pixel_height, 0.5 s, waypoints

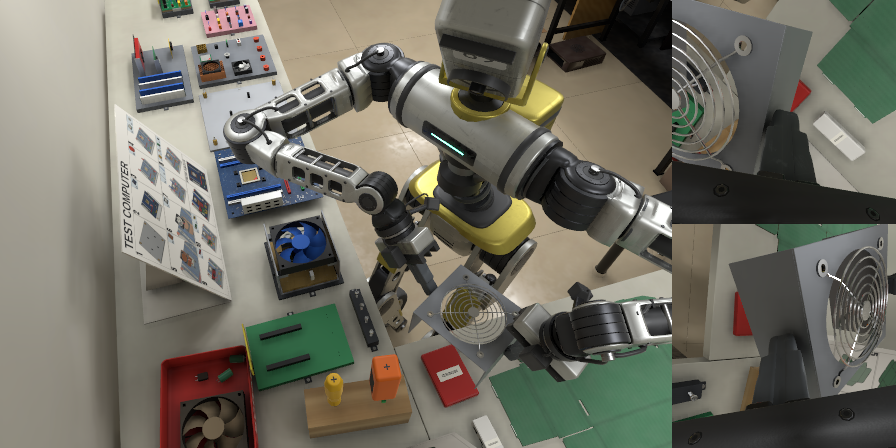R 170 808 465, 50 71 -50, 50 -70 -50, 0. L 296 805 338, -23 94 23, 67 33 -66, 0. Base. Camera 996, 0 80 60, 100 1 0

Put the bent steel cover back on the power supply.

R383265194500513499500 L449330196501514501500 B500500500
